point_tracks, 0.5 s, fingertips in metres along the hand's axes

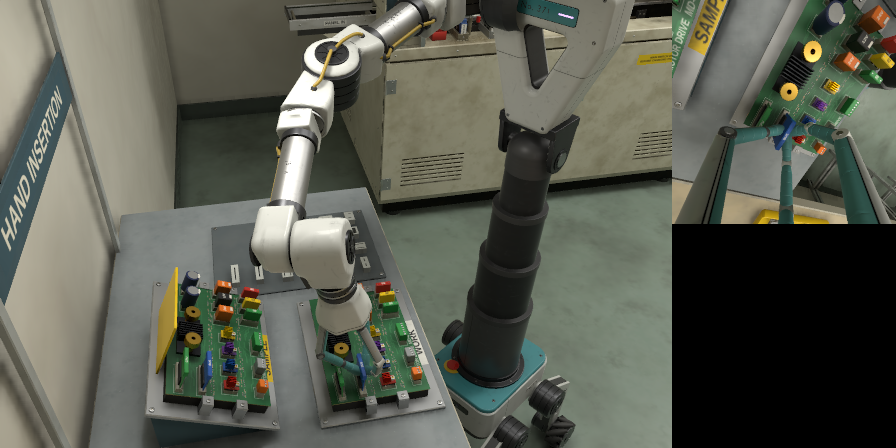R 42 242 1034, 20 72 66, 96 -28 2, 2, tips 0 -5 197, 4 7 195, -4 7 194. Base. Camera 892, -1 -79 -61
0: (347.1, 323.8, 0.955)
1: (354.0, 369.9, 1.034)
2: (366.4, 366.2, 1.034)
3 thumb: (0.000, -0.005, 0.197)
4 index: (0.004, 0.007, 0.195)
5 middle: (-0.004, 0.007, 0.194)
base: (0.000, 0.000, 0.000)

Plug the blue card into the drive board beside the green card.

0: (346.2, 321.5, 0.952)
1: (347.6, 369.3, 1.031)
2: (371.0, 362.4, 1.032)
3 thumb: (0.000, 0.017, 0.188)
4 index: (-0.012, -0.012, 0.185)
5 middle: (0.012, -0.012, 0.185)
